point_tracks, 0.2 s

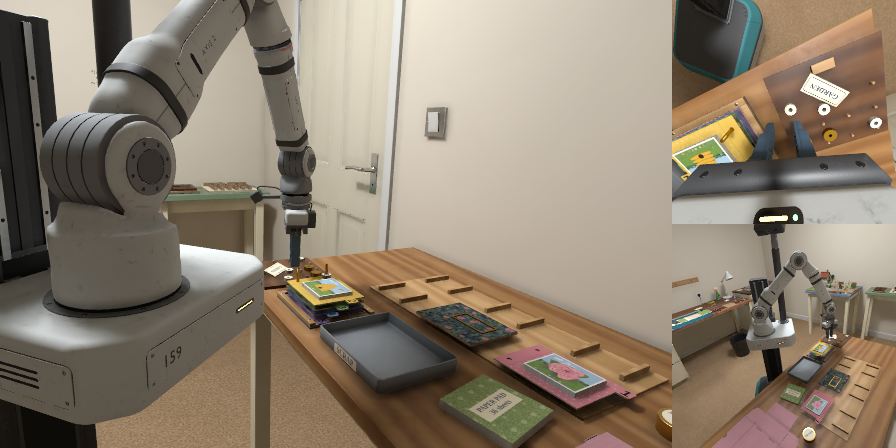R -95 81 998, -4 97 22, -15 -22 96, 26. Base. Camera 363, 4 -98 -22
0: (294.8, 207.0, 0.972)
1: (294.3, 261.1, 0.976)
2: (293.1, 255.1, 1.021)
base: (0.000, 0.000, 0.000)

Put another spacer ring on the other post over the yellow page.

0: (289.7, 211.4, 0.982)
1: (290.0, 265.0, 0.986)
2: (287.4, 258.9, 1.030)
